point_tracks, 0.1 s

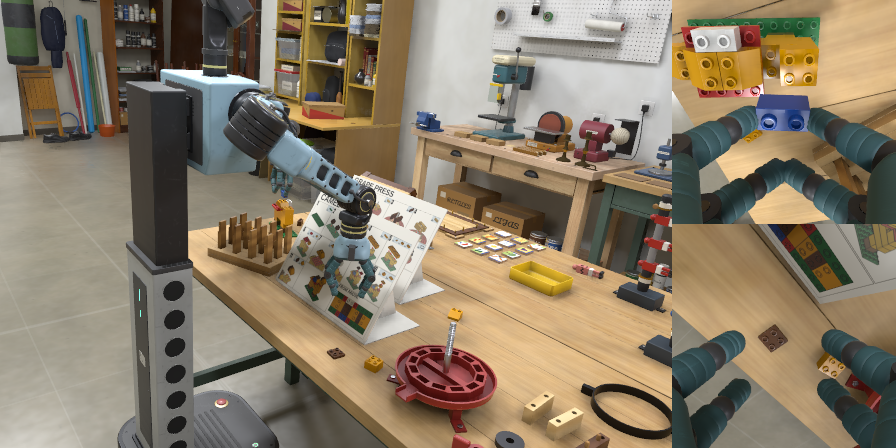R 29 150 1306, -7 94 33, 100 8 -3, 47, tips 18 -32 131, 19 31 131, -19 31 131, -19 -31 131. L -202 -118 1995, -18 94 28, 37 33 -87, 25, tips 18 19 130, 19 -21 131, -19 -4 125, -19 6 125. Base. Camera 1501, 7 -94 -33
0: (351.7, 239.3, 1.267)
1: (333.4, 285.7, 1.307)
2: (361.7, 288.2, 1.305)
3: (0.018, -0.032, 0.131)
4: (0.019, 0.031, 0.131)
5: (-0.019, 0.031, 0.131)
6: (-0.019, -0.031, 0.131)
10: (283.8, 157.3, 1.961)
11: (280.3, 191.7, 1.975)
12: (276.8, 188.3, 2.014)
13: (0.018, 0.019, 0.130)
14: (0.019, -0.021, 0.131)
15: (-0.019, -0.004, 0.125)
16: (-0.019, 0.006, 0.125)
base: (0.000, 0.000, 0.000)

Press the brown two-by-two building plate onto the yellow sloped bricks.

0: (340.0, 268.7, 1.252)
1: (321.9, 314.2, 1.295)
2: (350.3, 318.3, 1.286)
4: (0.019, 0.032, 0.131)
10: (277.6, 158.6, 2.000)
11: (273.1, 191.7, 2.020)
12: (270.7, 189.5, 2.045)
13: (0.018, -0.007, 0.118)
14: (0.020, 0.021, 0.104)
15: (-0.019, 0.019, 0.109)
16: (-0.019, -0.018, 0.109)
